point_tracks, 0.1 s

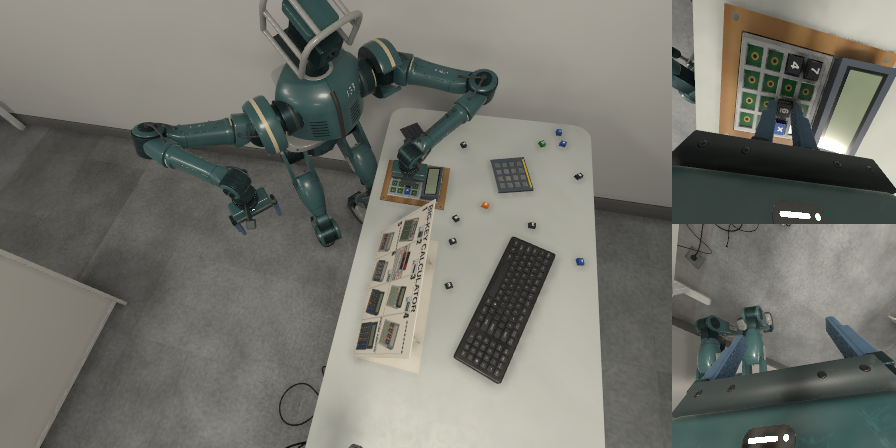R -230 -8 1109, 12 46 88, -87 48 -13, 110. L 259 -149 1291, 17 27 95, 96 18 -22, 21. Base. Camera 1134, -12 -45 -88
0: (246.7, 200.2, 1.003)
1: (278.7, 210.1, 1.117)
2: (240.7, 230.6, 1.100)
10: (408.4, 167.0, 1.177)
11: (413.5, 181.9, 1.287)
12: (401.9, 180.2, 1.296)
base: (0.000, 0.000, 0.000)

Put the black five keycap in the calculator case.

10: (408.8, 166.5, 1.176)
11: (415.1, 181.7, 1.284)
12: (400.9, 179.6, 1.295)
